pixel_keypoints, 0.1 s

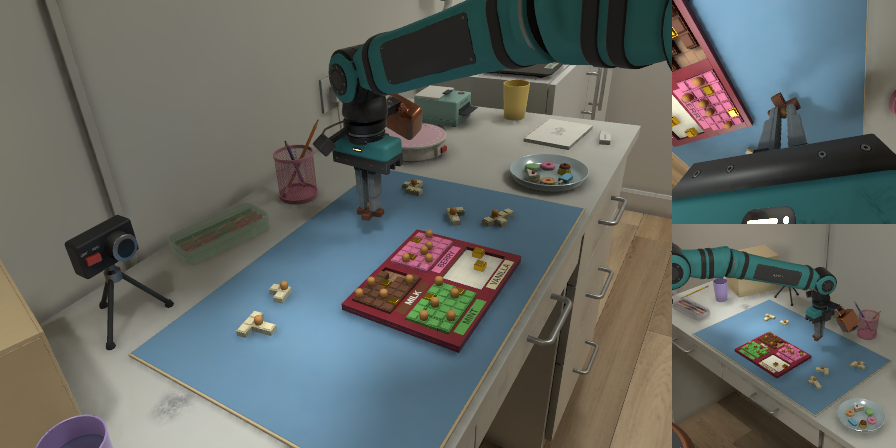R 59 -38 966, 9 86 50, -77 -26 58, 10. Camera 527, -9 -86 -50

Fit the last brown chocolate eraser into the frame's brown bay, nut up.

R541391433549496439539490435
